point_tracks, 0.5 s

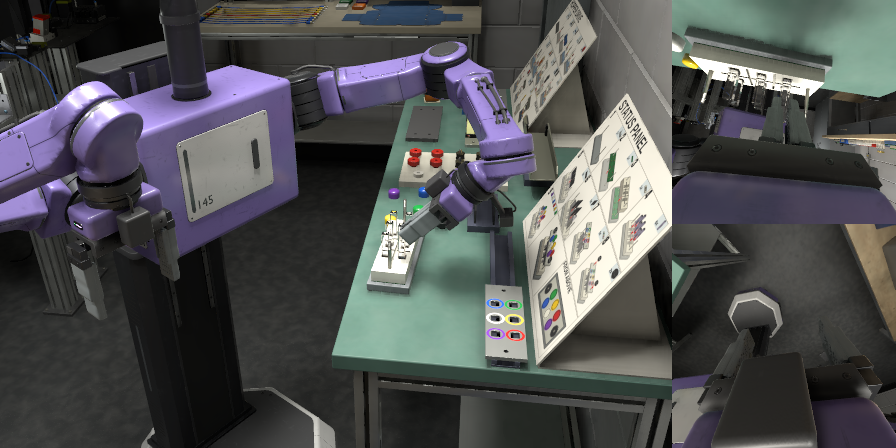R -246 76 846, 4 87 49, -67 39 -63, 94. L 124 13 1158, -66 56 51, -24 49 -84, 10. Camera 672, -4 -87 -49
0: (113.4, 198.3, 0.787)
1: (171.4, 265.7, 0.881)
2: (91.3, 307.5, 0.810)
10: (463.1, 188.9, 1.096)
11: (407.9, 235.3, 1.145)
12: (410.6, 226.3, 1.170)

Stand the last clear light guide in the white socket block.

0: (113.3, 198.4, 0.787)
1: (171.4, 265.8, 0.881)
2: (91.3, 307.5, 0.810)
10: (462.4, 196.8, 1.103)
11: (408.3, 241.2, 1.156)
12: (410.1, 235.1, 1.173)
